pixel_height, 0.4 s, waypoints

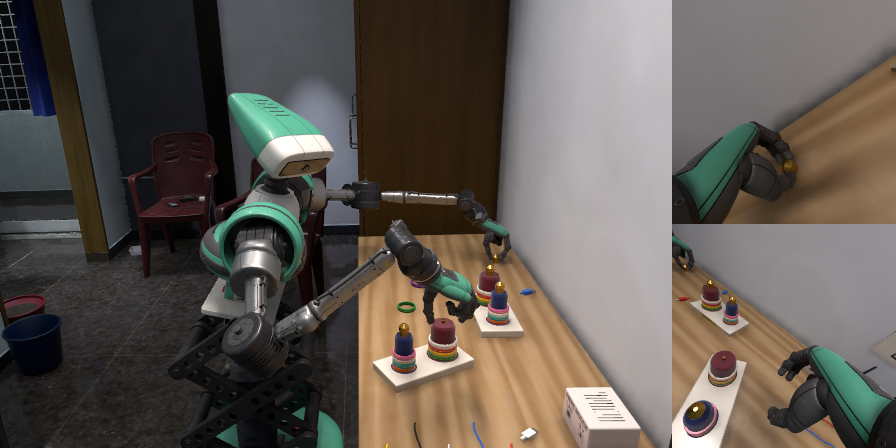R 201 541 965, -3 98 21, 99 -1 16, 47, tips 15 16 125, 24 77 126, 6 78 125, -10 40 66, -22 39 59. L 507 716 1668, 0 100 0, -100 0 -3, 15, tips 16 -32 124, 24 -61 125, 7 -62 125, -10 -43 56, -22 -42 51. Base. Camera 742, -1 33 94, 100 4 0

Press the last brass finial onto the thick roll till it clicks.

R467328194511558499499t500500500i500500500m500500500r500500500l500500500 L494243078500507500485t502481493i498509497m499510496r500500500l500500500 B500500500
